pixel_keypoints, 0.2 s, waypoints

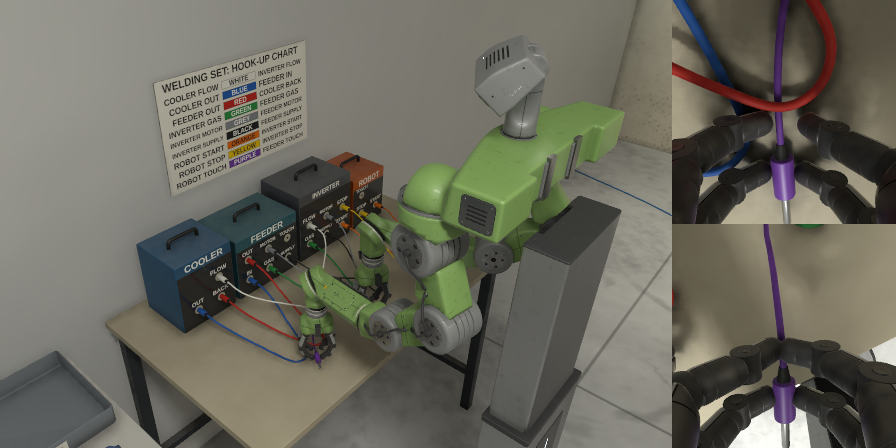R 98 229 1703, -1 84 54, 94 -17 29, 0, tips 18 -8 144, 18 5 142, -18 12 145, -18 -13 146. L -55 361 1700, -1 83 56, 99 -6 11, 15, tips 18 16 146, 18 -15 146, -18 -15 146, -18 15 146. Base. Camera 1227, 1 -85 -53

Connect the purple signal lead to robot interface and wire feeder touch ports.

R535568501530620500536617500t500522487i500473482m500463477r500538477 L480642501485689500476689501t500495500i500504500m500497501r500502501 B499500500
